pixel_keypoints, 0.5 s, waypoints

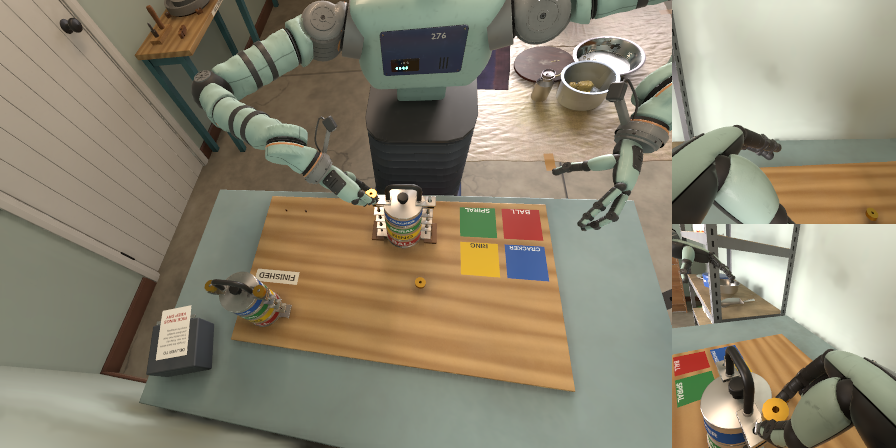R 73 -62 681, 66 12 74, 43 75 -50, 10, tips 12 23 104, 13 54 105, 6 38 52. L 401 -47 552, -63 43 65, -4 -85 53, 81, tips 13 16 100, 17 -94 102, 3 -95 102. Base. Camera 775, -19 -47 -86

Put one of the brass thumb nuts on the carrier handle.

R502433513536446507541456515t501510497i501490497m500500501 L821399500719425500745495500t500501500i500499499m500500500 B500501500
